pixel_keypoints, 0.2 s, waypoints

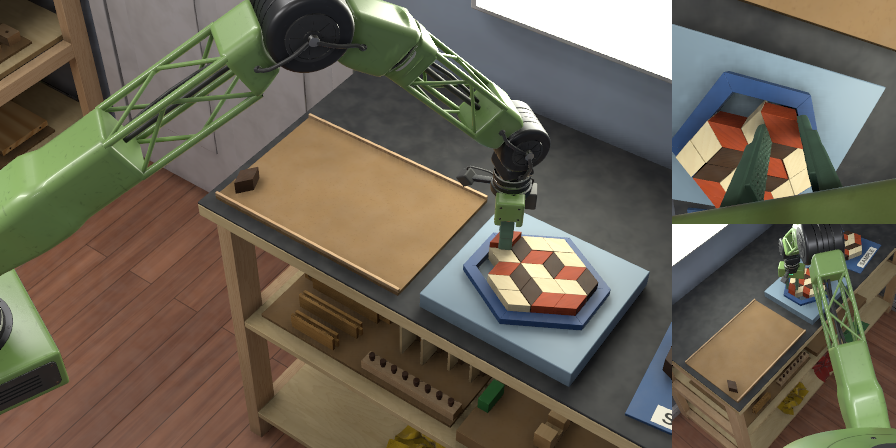R 301 28 1957, 3 71 70, 14 -70 70, 31. Base. Camera 1485, -4 -71 -70

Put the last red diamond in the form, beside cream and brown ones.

R671453501666543500667508502 B500500500
